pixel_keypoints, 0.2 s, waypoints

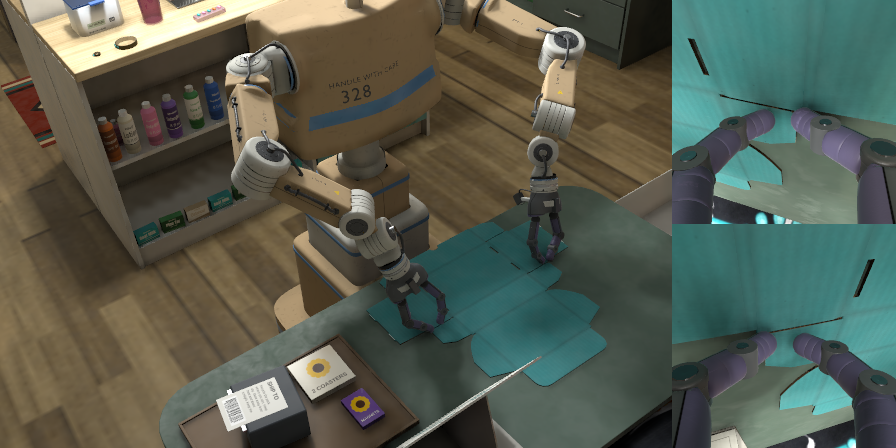R 202 204 1574, 53 75 39, 76 -62 17, 10, tips 0 -13 146, 0 14 147. L 467 72 1695, 7 98 19, 82 -17 55, 10, tips 0 13 145, 0 -14 146. Base. Camera 1196, -9 -77 -64

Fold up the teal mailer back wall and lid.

R565573510584641516598624516t500494502i500500499 L704459509707534514697538512t500506502i500501499 B500500500
